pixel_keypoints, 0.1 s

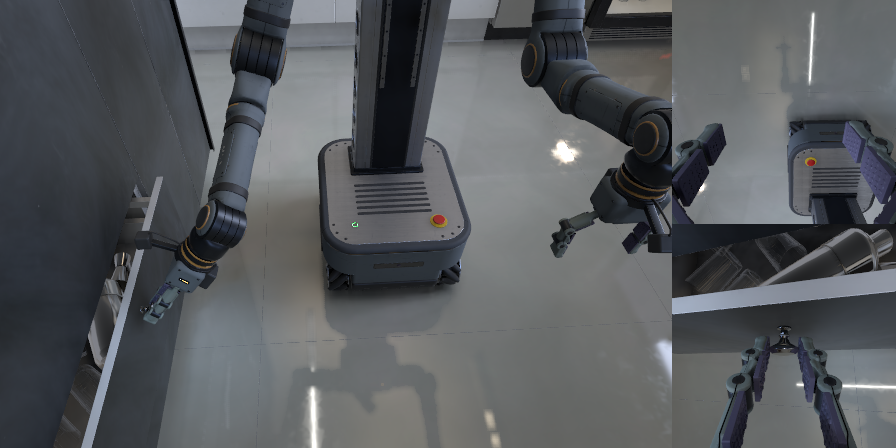R -328 151 831, -63 66 41, -6 -57 82, 28. L 408 42 724, 0 65 76, -100 5 -4, 106. Camera 860, 0 -65 -76

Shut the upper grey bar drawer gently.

R342563501306632504312611495 L789461500
